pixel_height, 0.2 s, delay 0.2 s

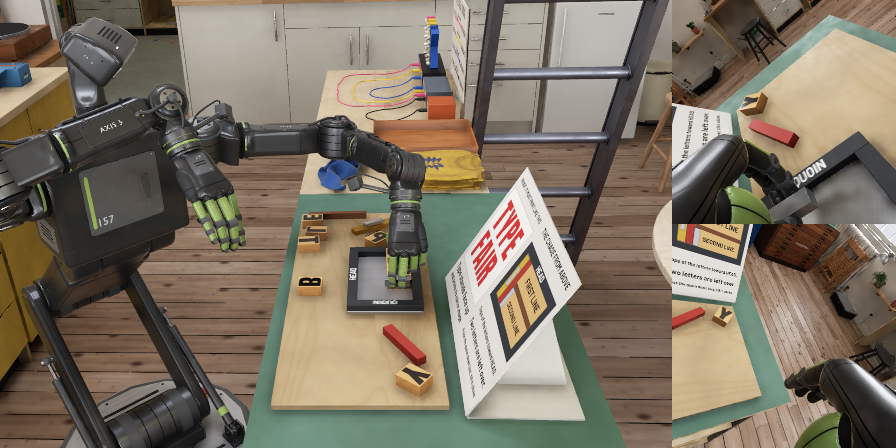R -218 563 1049, 0 100 0, 65 0 -76, 96, tips 15 -12 123, 21 106 124, 4 106 125, -13 107 122, -28 104 102. L 100 759 1181, -1 100 1, 5 -1 100, 11, tips 15 -34 124, 24 -60 125, 7 -60 125, -10 -43 55, -22 -42 51. Base. Camera 828, -1 47 88, 100 3 0

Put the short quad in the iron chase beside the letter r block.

R218227264500500500500t500500500 L397279063499499500489t502484495i498509497m499508497r500500500l500500500 B500500500
